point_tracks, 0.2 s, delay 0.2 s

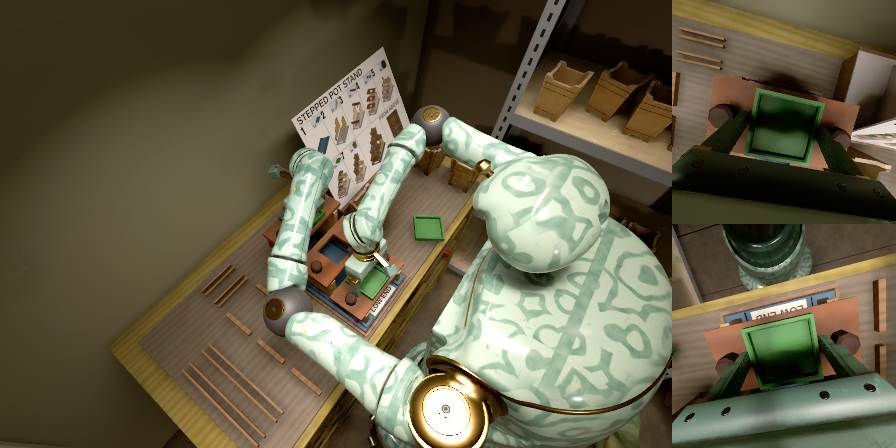R 85 140 927, 13 63 77, -61 66 -44, 95. L -87 -25 924, -17 43 89, 62 -65 44, 95. Base. Camera 1739, -3 -57 -82
0: (364.8, 250.3, 0.835)
1: (379.9, 261.1, 0.952)
2: (354.6, 293.0, 0.902)
10: (306.1, 189.9, 0.817)
11: (315.5, 199.6, 0.949)
12: (286.3, 228.1, 0.898)
base: (0.000, 0.000, 0.000)

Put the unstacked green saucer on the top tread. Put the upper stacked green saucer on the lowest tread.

0: (365.0, 250.7, 0.837)
1: (380.0, 261.7, 0.954)
2: (354.7, 293.5, 0.903)
10: (305.5, 187.3, 0.808)
11: (315.1, 197.5, 0.940)
12: (285.6, 226.0, 0.890)
